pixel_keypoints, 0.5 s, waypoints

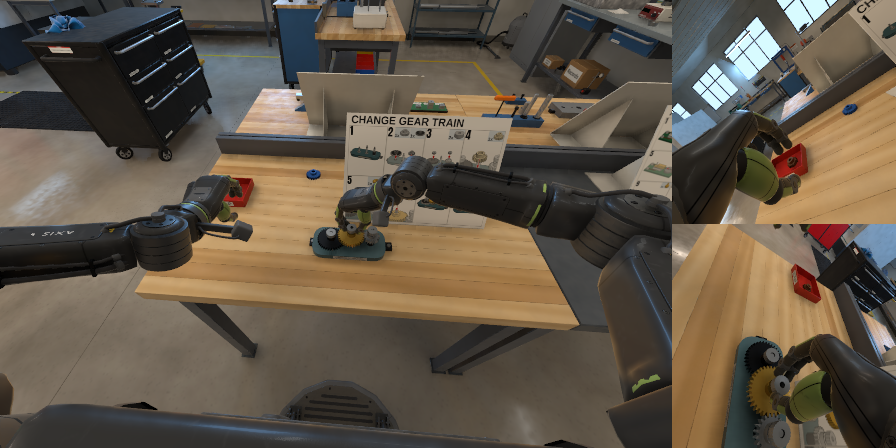R 42 9 635, -1 63 77, -88 -37 30, 19, tips 15 31 124, 24 64 125, 7 64 125, -10 43 56, -22 42 50. L -230 -44 559, 0 17 99, 1 99 -17, 34, tips 15 -22 124, 23 -72 126, 6 -72 126, -10 -41 66, -21 -39 59. Base. Head 4 50. Camera 573, 0 -64 -77

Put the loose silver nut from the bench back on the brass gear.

R517453504517509501511500504t501513496i499493498m500493497r500499501l500500500 L371445500397485501399454499t500501500i501499500m500499500r500500500l501500499 B500500500
